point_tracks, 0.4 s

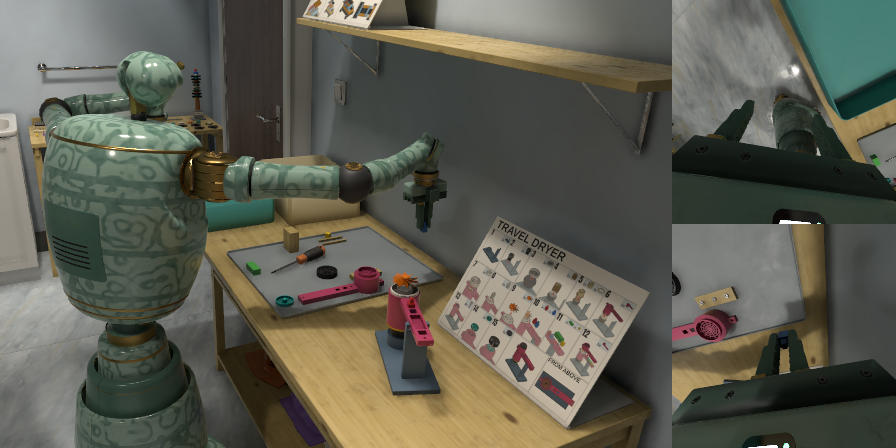R 241 0 1681, 1 93 37, 89 -17 42, 13. L -580 -203 1992, -3 93 38, 95 15 -28, 80. Base. Camera 792, 3 -93 -38
0: (424.6, 181.1, 1.637)
1: (417.6, 223.9, 1.674)
2: (427.5, 221.8, 1.688)
10: (153.7, 124.4, 1.947)
11: (170.1, 162.6, 1.978)
12: (143.5, 159.0, 2.006)
base: (0.000, 0.000, 0.000)

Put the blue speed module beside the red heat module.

0: (424.6, 181.1, 1.637)
1: (418.1, 223.7, 1.675)
2: (426.9, 221.9, 1.687)
10: (153.6, 124.4, 1.946)
11: (170.0, 162.6, 1.978)
12: (143.4, 159.0, 2.006)
base: (0.002, 0.001, -0.227)
